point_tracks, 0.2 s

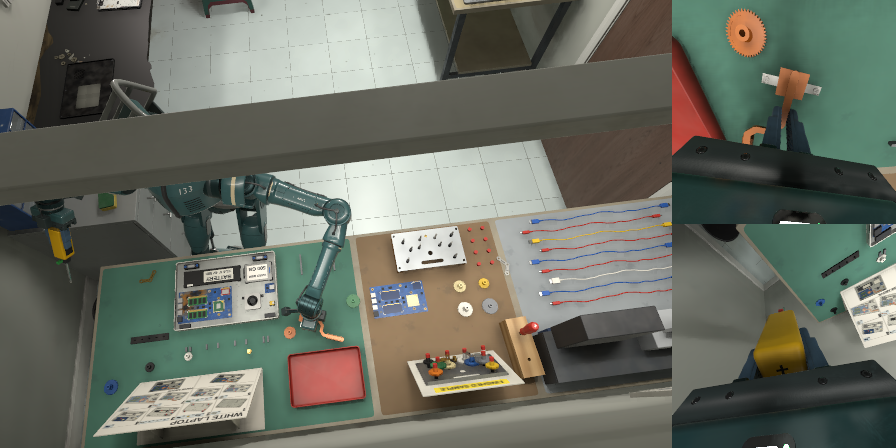R -846 56 1293, -15 84 53, 95 26 -15, 42. L -75 337 1490, 4 41 91, 23 -89 39, 9. Base. Camera 1529, -3 -40 -92
0: (50.8, 207.8, 1.229)
1: (50.5, 238.5, 1.297)
2: (67.7, 244.0, 1.288)
10: (310.8, 311.0, 1.380)
11: (314.9, 314.3, 1.495)
12: (312.9, 322.3, 1.484)
base: (0.000, 0.000, 0.000)

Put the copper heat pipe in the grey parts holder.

0: (50.7, 207.5, 1.229)
1: (51.6, 238.8, 1.296)
2: (66.1, 243.3, 1.288)
10: (311.1, 311.4, 1.384)
11: (314.8, 316.0, 1.497)
12: (313.4, 321.5, 1.489)
